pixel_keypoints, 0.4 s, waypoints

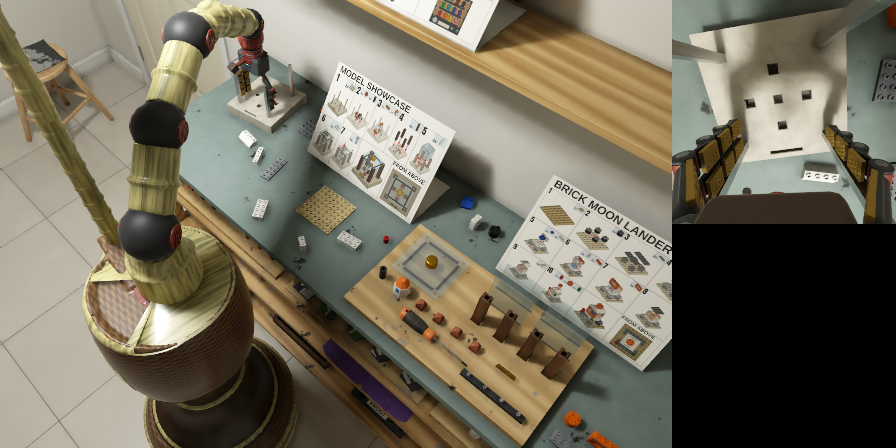R -255 -411 1822, -2 61 80, 75 53 -39, 110. Base. Camera 1298, -1 -59 -81

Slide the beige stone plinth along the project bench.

R412275493401306494431335491 B500500500
